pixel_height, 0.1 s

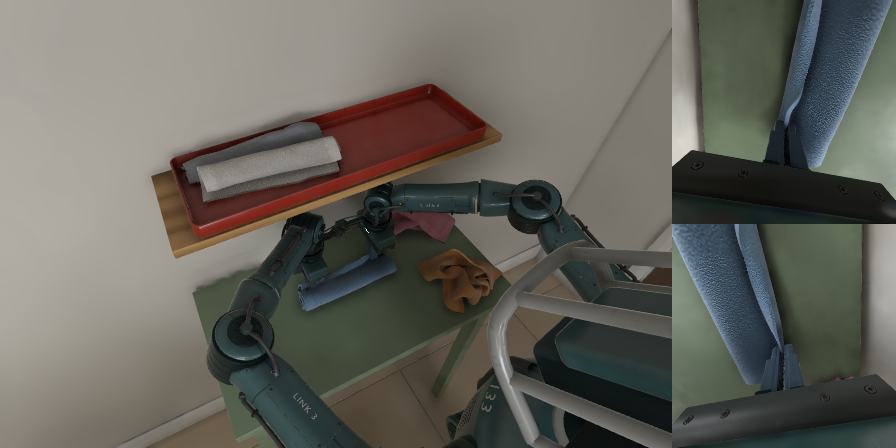R 84 806 619, -2 100 3, -45 -4 89, 4. L -72 808 534, -2 100 3, 44 4 -90, 3. Base. Camera 836, -1 75 67, 100 1 0

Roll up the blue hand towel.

R371252029500500500510 L309280027500500500511
